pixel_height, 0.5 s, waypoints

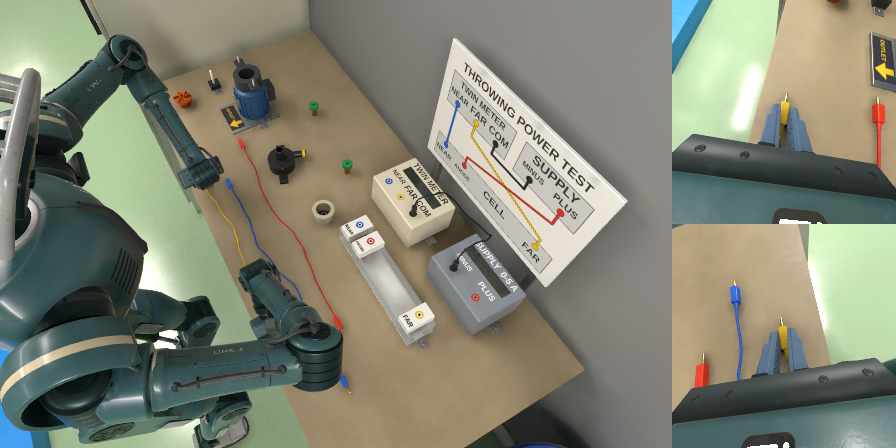R -100 1016 275, 35 71 -61, -87 0 -50, 11. L -397 1016 796, -35 71 61, 87 0 50, 11. Base. Camera 1031, -1 85 52, 100 1 0

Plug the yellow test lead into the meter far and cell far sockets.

R296331168546518505489 L197140166471482464489
